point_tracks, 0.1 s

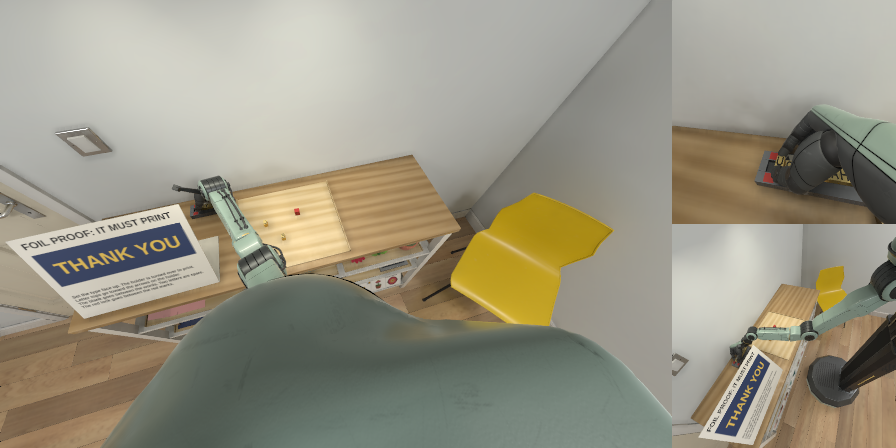R -554 -77 926, -57 59 58, -17 -77 62, 6, tips 20 38 148, 21 73 150, 8 54 78, -13 51 69. Base. Camera 791, 0 -52 -85
0: (205.3, 183.5, 0.857)
1: (197.4, 206.2, 0.918)
2: (198.7, 201.6, 0.934)
3: (0.020, 0.038, 0.148)
4: (0.021, 0.073, 0.150)
5: (0.008, 0.054, 0.078)
6: (-0.013, 0.051, 0.069)
base: (0.000, 0.000, 0.000)

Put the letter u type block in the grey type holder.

0: (205.9, 185.3, 0.855)
1: (198.3, 206.3, 0.922)
2: (199.1, 202.5, 0.933)
3: (0.021, 0.043, 0.147)
4: (0.022, 0.068, 0.148)
5: (0.008, 0.053, 0.078)
